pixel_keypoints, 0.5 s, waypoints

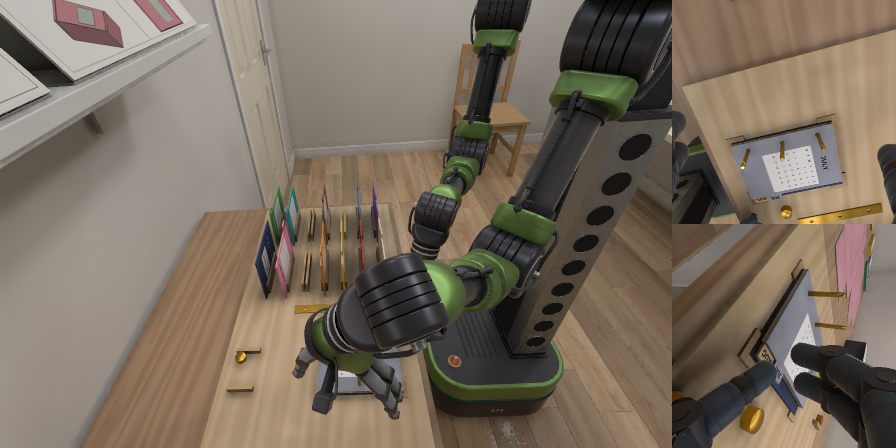R 130 195 709, -44 86 -26, -26 -40 -88, 10, tips 0 -14 145, 12 13 147, -12 14 147. L 13 236 492, 7 77 63, -94 -16 31, 126, tips 0 75 145, 12 -74 147, -12 -74 147. Base. Camera 1452, -7 -78 -62

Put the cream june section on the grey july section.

R569480478558563479565559466t500499500i500500500m500500500 L502671500 B500500500
